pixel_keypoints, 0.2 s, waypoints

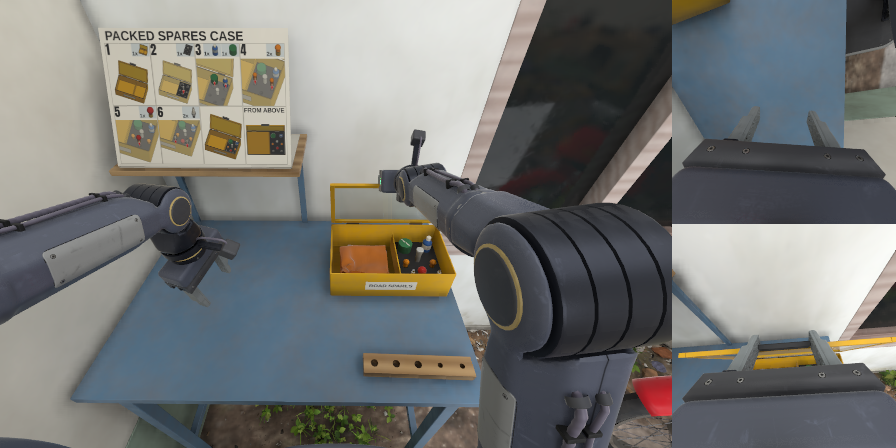R 153 -112 709, 1 -20 98, 100 1 -1, 70. L -248 122 578, 4 65 76, -30 74 -61, 68. Base. Head 0 41. Camera 696, 0 -75 -66

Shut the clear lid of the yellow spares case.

R573455475544448479577447479 L353537500 B500500500
